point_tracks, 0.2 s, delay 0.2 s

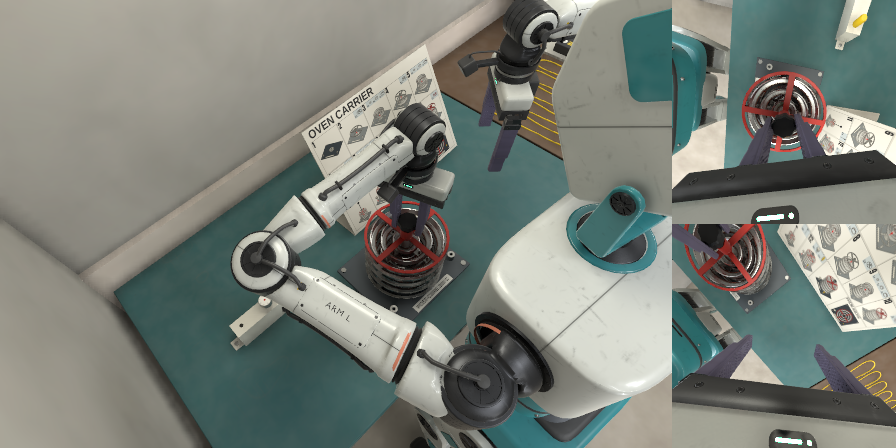R 317 -168 840, 8 55 83, 5 -84 55, 116. L 146 0 828, 8 55 83, -88 -36 32, 39. Base. Camera 895, -8 -55 -83
0: (504.7, 94.0, 0.740)
1: (494.8, 166.5, 0.803)
2: (484.2, 118.3, 0.877)
10: (411.3, 186.2, 0.728)
11: (393.3, 218.0, 0.837)
12: (420.8, 228.4, 0.818)
base: (0.000, 0.000, 0.000)

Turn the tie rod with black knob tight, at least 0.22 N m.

0: (504.8, 94.0, 0.740)
1: (494.8, 166.5, 0.803)
2: (484.2, 118.4, 0.877)
10: (411.9, 187.3, 0.728)
11: (390.3, 219.9, 0.837)
12: (425.0, 228.5, 0.819)
